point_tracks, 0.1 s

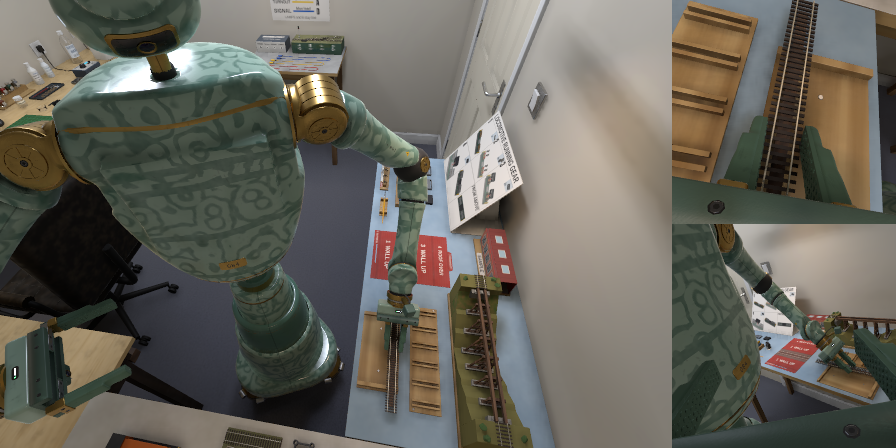R -342 175 479, 84 -38 38, 54 66 -52, 110. L 161 338 870, -10 99 8, -99 -11 12, 28. Base. Camera 1726, -3 -65 -76
0: (15.0, 382.4, 0.433)
1: (104.8, 303.2, 0.513)
2: (119.2, 376.0, 0.445)
10: (397.6, 302.8, 0.860)
11: (384.0, 343.4, 0.873)
12: (401.6, 346.1, 0.867)
base: (0.000, 0.000, 0.000)

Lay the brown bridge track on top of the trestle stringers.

0: (15.0, 382.5, 0.433)
1: (104.9, 303.3, 0.513)
2: (119.3, 376.0, 0.445)
10: (405.2, 297.6, 0.831)
11: (396.2, 340.5, 0.842)
12: (403.7, 341.6, 0.839)
